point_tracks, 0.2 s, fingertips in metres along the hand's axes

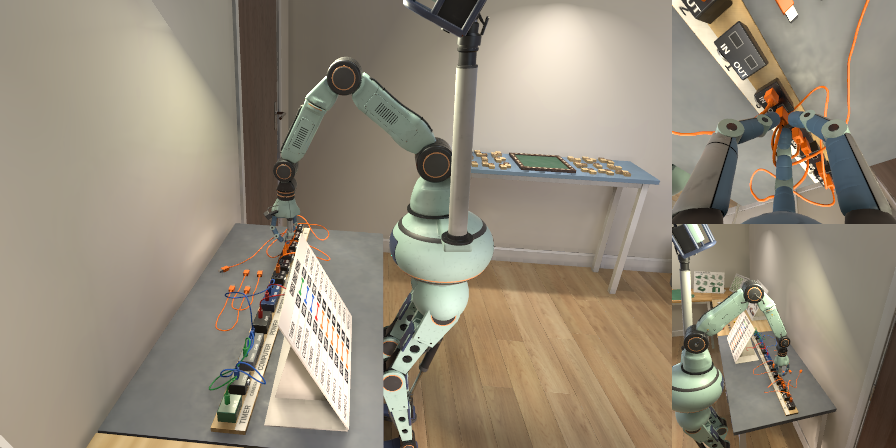R -173 49 1719, -5 91 41, -42 -39 82, 12, tips 0 -14 147, 12 7 147, -12 7 147. Base. Camera 843, 4 -91 -41
0: (284.9, 204.9, 1.670)
1: (286.3, 239.2, 1.705)
2: (283.2, 235.3, 1.732)
3 thumb: (0.000, -0.014, 0.147)
4 index: (0.012, 0.007, 0.147)
5 middle: (-0.012, 0.007, 0.147)
base: (0.000, 0.000, 0.000)

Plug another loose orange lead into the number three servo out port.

0: (284.9, 206.1, 1.671)
1: (286.0, 239.9, 1.709)
2: (283.4, 236.7, 1.731)
3 thumb: (0.000, -0.013, 0.147)
4 index: (0.010, 0.006, 0.146)
5 middle: (-0.010, 0.005, 0.146)
